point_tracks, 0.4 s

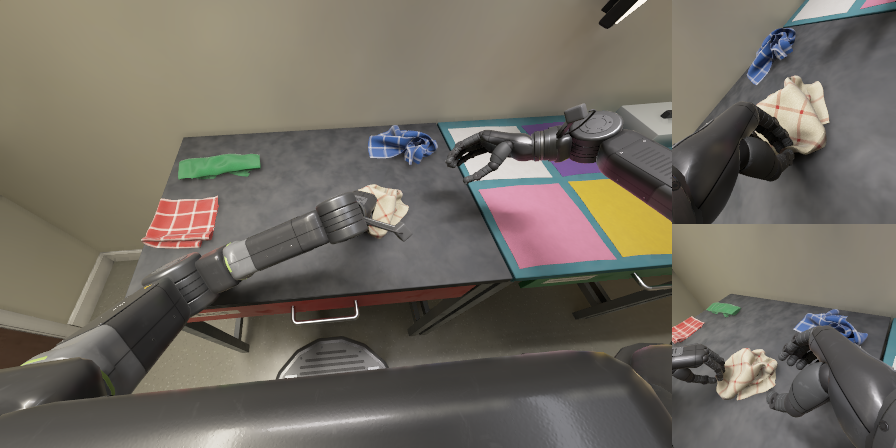R 284 -126 579, -71 60 38, -39 -78 50, 47, tips 15 16 124, 21 77 125, 4 78 126, -12 78 121, -27 80 109. L 70 2 629, 6 49 87, -32 84 -44, 1, tips 16 -41 122, 20 -57 125, 4 -57 124, -13 -54 122, -28 -56 110. Base. Head -5 56. Camera 1410, 0 -55 -84
0: (509.7, 129.4, 0.534)
1: (468.5, 178.1, 0.563)
2: (450.1, 158.7, 0.596)
3: (0.015, 0.016, 0.124)
4: (0.021, 0.077, 0.125)
5: (0.004, 0.078, 0.126)
6: (-0.012, 0.078, 0.121)
7: (-0.027, 0.080, 0.109)
10: (364.9, 195.7, 0.525)
11: (361.9, 227.2, 0.624)
12: (364.2, 220.3, 0.634)
13: (0.016, -0.041, 0.122)
14: (0.020, -0.057, 0.125)
15: (0.004, -0.057, 0.124)
16: (-0.013, -0.054, 0.122)
17: (-0.028, -0.056, 0.110)
base: (0.000, 0.000, 0.000)
head: (-0.087, 0.976)

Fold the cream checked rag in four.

0: (509.8, 129.5, 0.534)
1: (468.5, 178.0, 0.563)
2: (450.2, 158.7, 0.596)
5: (0.004, 0.078, 0.125)
6: (-0.012, 0.079, 0.121)
7: (-0.028, 0.081, 0.110)
10: (361.3, 175.6, 0.484)
11: (363.3, 210.3, 0.586)
12: (365.8, 203.0, 0.594)
13: (0.016, -0.046, 0.120)
14: (0.020, -0.053, 0.123)
15: (0.004, -0.055, 0.124)
16: (-0.013, -0.055, 0.122)
17: (-0.028, -0.057, 0.110)
head: (-0.085, 0.976)
